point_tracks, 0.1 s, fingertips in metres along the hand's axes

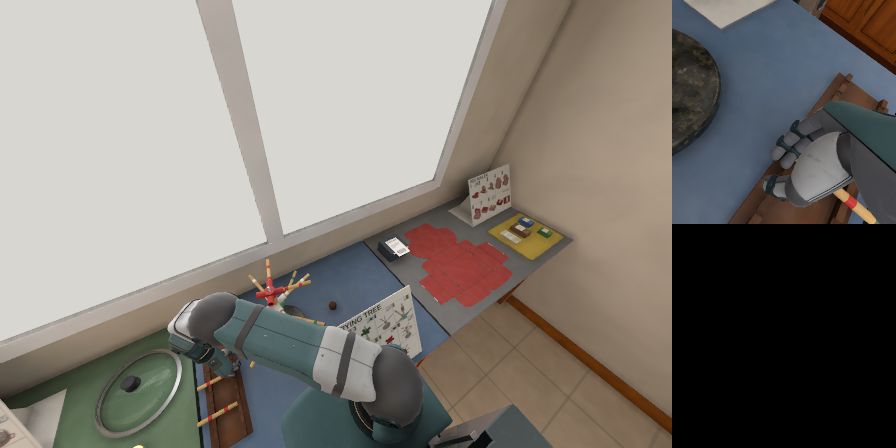R -378 500 829, -2 37 93, 56 77 -30, 18, tips 15 30 124, 23 63 125, 7 64 125. Base. Camera 966, 0 -74 -67
0: (217.7, 365.0, 0.718)
1: (230.6, 353.2, 0.835)
2: (235.0, 363.0, 0.823)
3 thumb: (0.015, 0.030, 0.124)
4 index: (0.023, 0.063, 0.125)
5 middle: (0.007, 0.064, 0.125)
base: (0.000, 0.000, 0.000)

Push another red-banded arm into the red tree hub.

0: (217.1, 364.7, 0.714)
1: (230.2, 353.0, 0.831)
2: (234.6, 362.7, 0.820)
3 thumb: (0.015, 0.031, 0.124)
